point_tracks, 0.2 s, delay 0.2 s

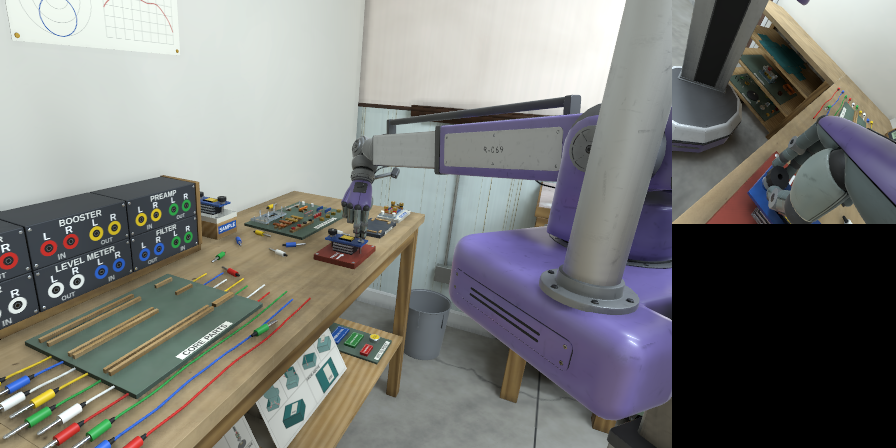R 68 21 1162, -5 95 31, -20 30 -93, 16, tips 14 31 122, 23 63 123, 6 61 123, -8 29 64, -17 31 56. Base. Camera 466, 5 -95 -32
0: (363.7, 187.1, 1.124)
1: (361.4, 228.6, 1.179)
2: (359.6, 232.9, 1.145)
3: (0.014, 0.031, 0.122)
4: (0.023, 0.063, 0.123)
5: (0.006, 0.061, 0.123)
6: (-0.008, 0.029, 0.064)
7: (-0.017, 0.031, 0.056)
base: (0.000, 0.000, 0.000)

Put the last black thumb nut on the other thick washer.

0: (363.4, 190.3, 1.127)
1: (360.7, 232.5, 1.175)
2: (359.6, 235.0, 1.155)
3: (0.016, 0.051, 0.114)
4: (0.022, 0.052, 0.120)
5: (0.005, 0.049, 0.118)
6: (-0.008, 0.029, 0.063)
7: (-0.016, 0.031, 0.057)
